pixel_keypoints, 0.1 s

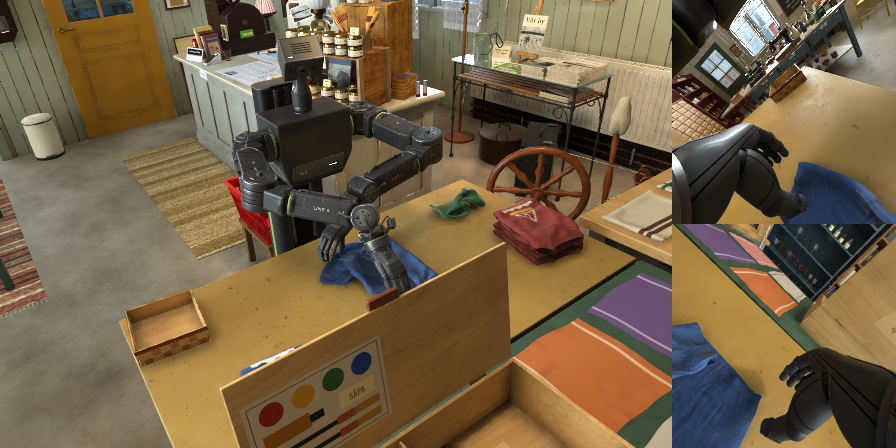R 150 166 1278, 7 85 52, 56 39 -73, 49, tips 13 8 104, 18 70 106, 3 70 105, -10 71 102, -23 72 92. L -11 85 1440, -2 89 45, 76 -27 59, 49, tips 13 -8 105, 18 -70 105, 3 -71 106, -10 -71 102, -23 -72 92. Base. Camera 888, -8 -85 -52

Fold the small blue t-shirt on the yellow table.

R561542505552589506572612501t500500500i500500500m500500500r500500500l500500500 L489493493500542496480556494t500500500i500500500m500500500r500500500 B500500500
